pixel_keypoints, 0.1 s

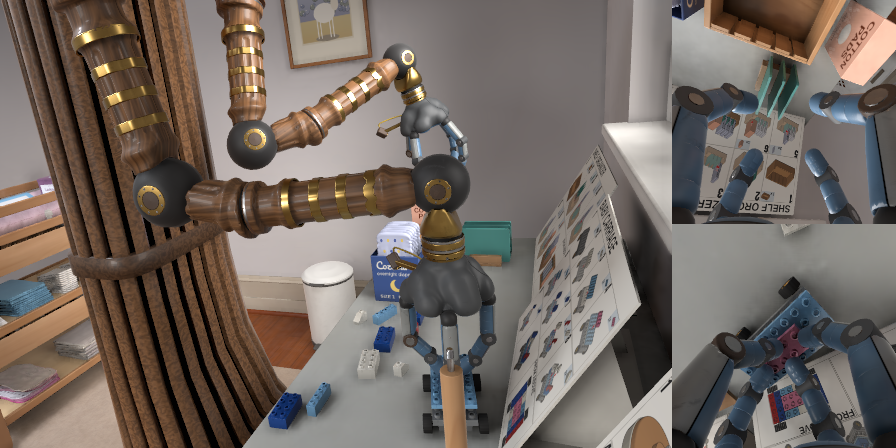R 175 213 753, 13 95 30, 98 -7 -19, 11, tips 0 -15 178, 34 0 178, 0 16 178, -30 0 177. L 275 -150 1267, 43 86 28, -63 6 78, 80, tips 0 50 179, 50 0 179, 0 -50 179, -50 0 179. Camera 526, -13 -95 -29

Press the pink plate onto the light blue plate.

R608608502607713501620713504t500507496i489500495m500488493r509500496 L588348500590416502623406497t500500500i500500500m500500500r500500500
